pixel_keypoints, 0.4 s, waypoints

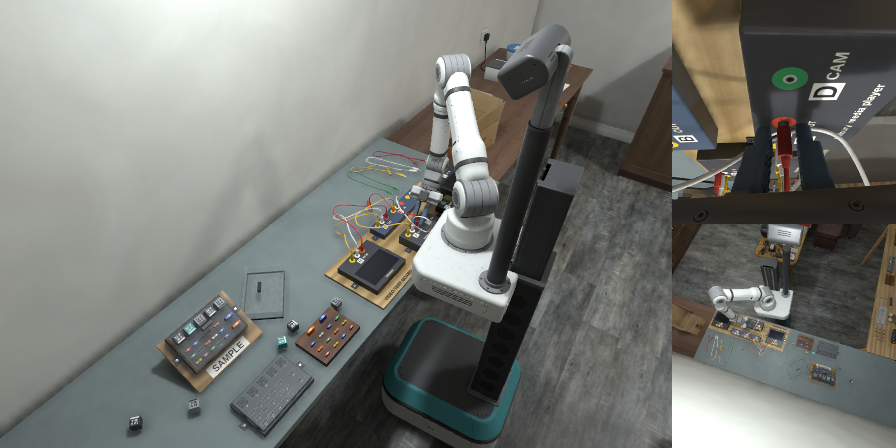R 307 -13 1769, -30 95 12, 86 32 -39, 18. Base. Camera 1279, -4 -73 -68

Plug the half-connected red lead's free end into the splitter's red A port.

R592421487577464490587469491 B500500500
